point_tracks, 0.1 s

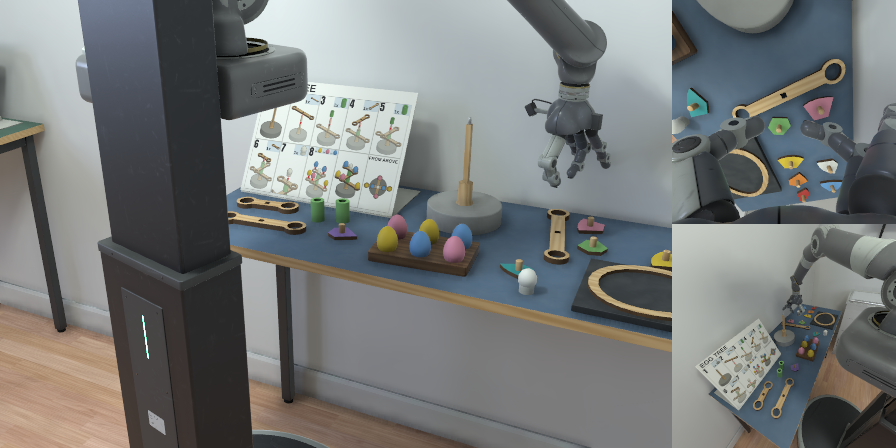R 483 -95 1561, 1 92 40, 71 -28 64, 44, tips 0 -37 161, 30 125 157, 0 31 160, -30 125 157. Base. Camera 668, -1 -92 -39
0: (569.2, 123.3, 1.513)
1: (554.7, 182.0, 1.540)
2: (570.4, 174.5, 1.581)
3: (0.000, -0.037, 0.161)
4: (0.030, 0.125, 0.157)
5: (0.000, 0.031, 0.160)
6: (-0.030, 0.125, 0.157)
base: (0.000, 0.000, 0.000)

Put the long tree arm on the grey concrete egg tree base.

0: (568.7, 127.6, 1.517)
1: (551.1, 184.9, 1.550)
2: (573.1, 179.7, 1.578)
3: (0.000, -0.040, 0.164)
4: (0.030, 0.124, 0.157)
5: (0.000, 0.031, 0.159)
6: (-0.030, 0.126, 0.157)
